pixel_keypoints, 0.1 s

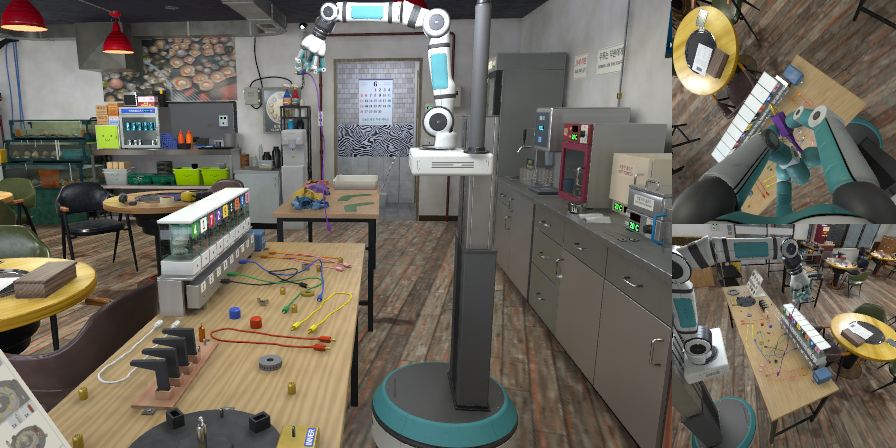R -137 -612 2091, -46 80 39, 78 57 -25, 39, tips 0 28 100, 14 -2 144, 16 22 108, -16 22 109, -13 -2 143. Base. Camera 1418, -1 -98 -21

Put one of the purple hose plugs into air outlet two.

R478230500461268500470276501t500500499i485502491m500500500r500500500l515501491 B500500500
